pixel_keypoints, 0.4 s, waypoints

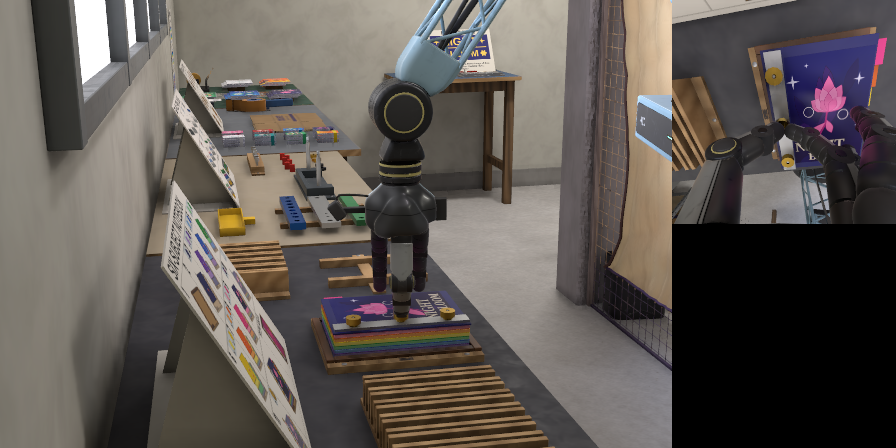R 95 111 1280, 2 97 25, 4 -25 97, 0, tips 0 -12 173, 30 95 176, 0 11 175, -30 95 176. Camera 526, -2 -97 -26

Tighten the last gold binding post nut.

R565499499560619503570614497t500514494i500500500m500477488r500500500
